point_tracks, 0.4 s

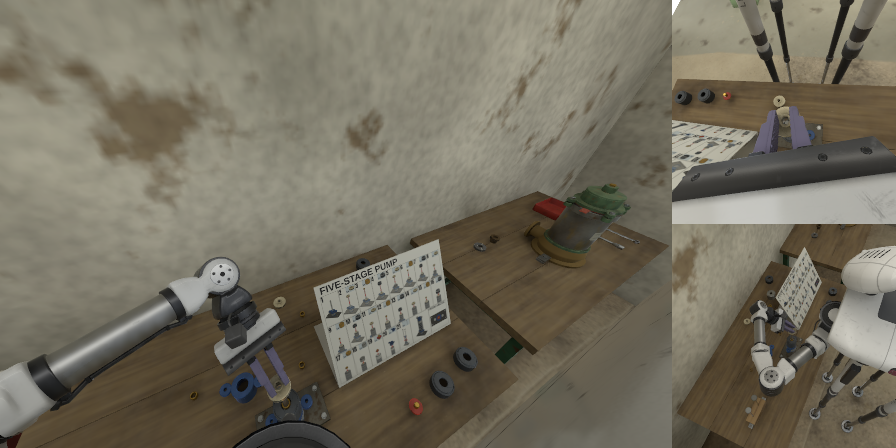R -109 293 413, 49 87 2, -73 42 -54, 16. Base. Camera 735, 0 -79 -61
0: (243.6, 325.7, 0.410)
1: (284.2, 374.0, 0.423)
2: (267.0, 389.9, 0.403)
base: (0.000, 0.000, 0.000)

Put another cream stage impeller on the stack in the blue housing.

0: (248.6, 334.6, 0.432)
1: (283.2, 383.9, 0.440)
2: (274.3, 392.3, 0.430)
